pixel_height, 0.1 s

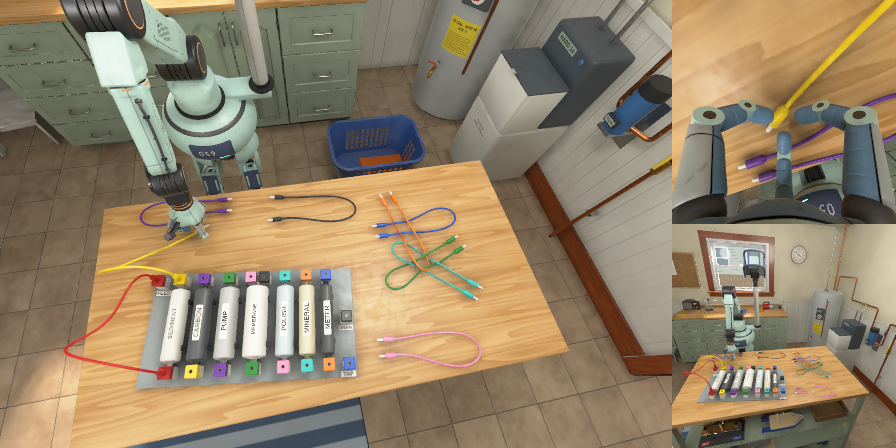R -395 913 420, -8 100 -6, -71 -1 70, 27, tips 0 -21 133, 19 11 133, -19 11 133. Base. Camera 937, 4 90 44, 100 -4 0

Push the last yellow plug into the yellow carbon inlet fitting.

R196229018507505493499t500500500i500500500m500500500 B500500500
